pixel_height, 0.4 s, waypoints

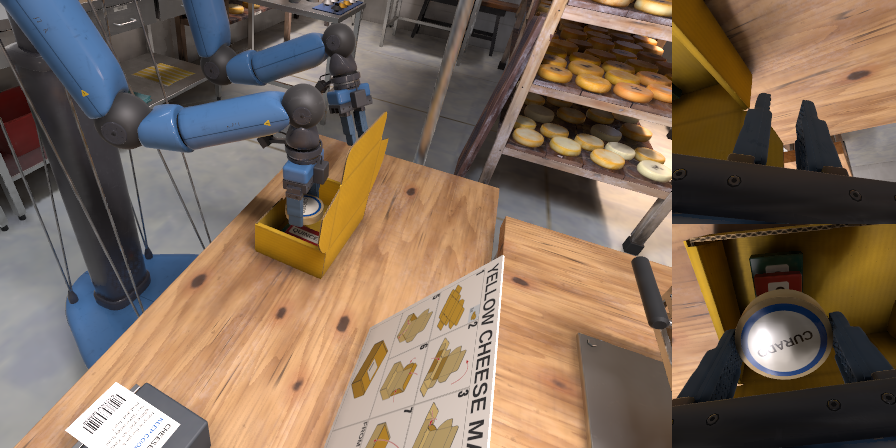R 2 531 691, 9 100 3, 31 -6 95, 79. L 115 483 924, 33 91 -26, 79 -11 60, 26. Base. Camera 643, 8 63 77, 99 -13 0

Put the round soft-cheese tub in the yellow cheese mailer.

R326191098497513510497 L356138160 B500500500
